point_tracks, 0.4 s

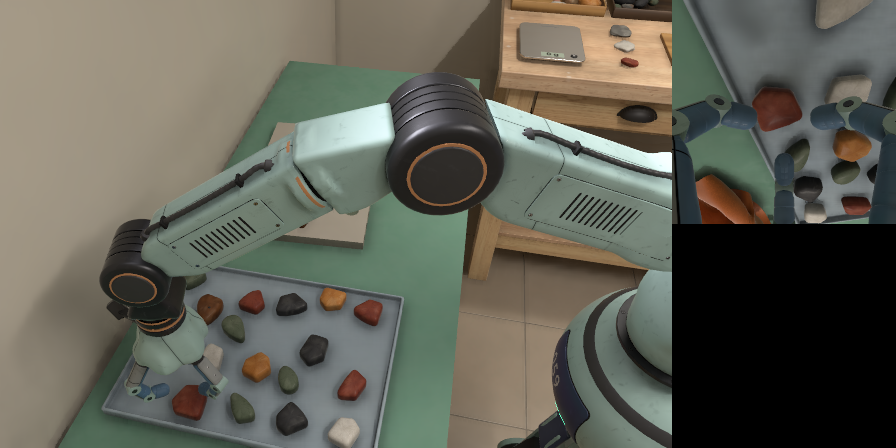R -211 223 798, 2 72 70, 86 -37 36, 48, tips 0 -32 133, 28 16 133, -28 16 132. Base. Camera 765, -1 -72 -69
0: (166.9, 331.0, 0.715)
1: (162.8, 392.0, 0.786)
2: (208.5, 369.3, 0.811)
3: (0.000, -0.032, 0.133)
4: (0.028, 0.016, 0.133)
5: (-0.028, 0.016, 0.132)
base: (0.000, 0.000, 0.000)

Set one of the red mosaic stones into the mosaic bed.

0: (164.8, 341.2, 0.714)
1: (160.2, 401.8, 0.784)
2: (206.5, 378.7, 0.809)
4: (0.028, 0.016, 0.132)
5: (-0.028, 0.017, 0.132)
